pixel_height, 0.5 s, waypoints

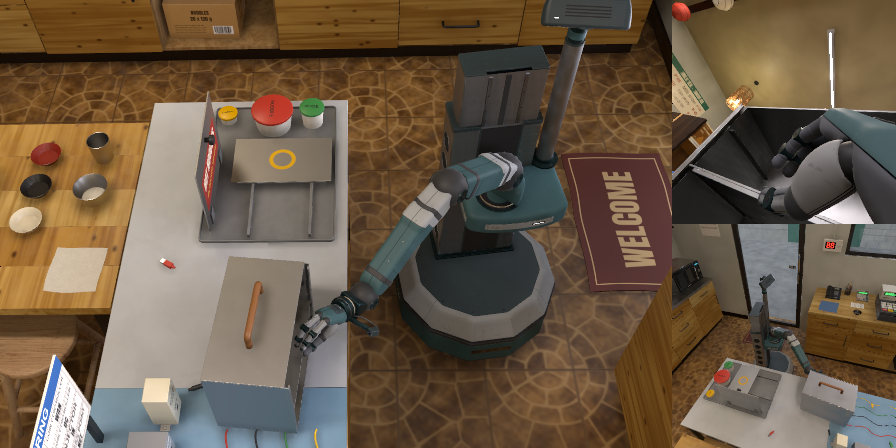R -126 1657 877, -64 23 -74, -19 -97 -14, 25, tips 16 27 125, 21 67 125, 4 67 125. Base. Camera 1775, -3 80 60, 100 3 0

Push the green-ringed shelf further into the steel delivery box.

R299346117500501500499t499500499i500500499m501500500 B500500500
